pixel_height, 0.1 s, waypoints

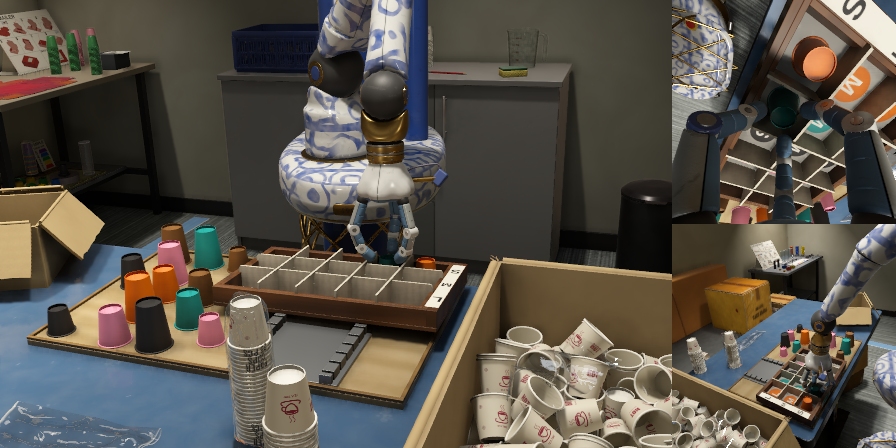R 63 473 1158, -1 100 -9, -35 -9 -93, 39, tips 0 -28 146, 24 14 146, -24 14 146. Base. Camera 546, -1 34 94, 100 4 0

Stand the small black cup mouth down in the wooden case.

R349242093500500500509t500496500i504502500m496503500 B500500500
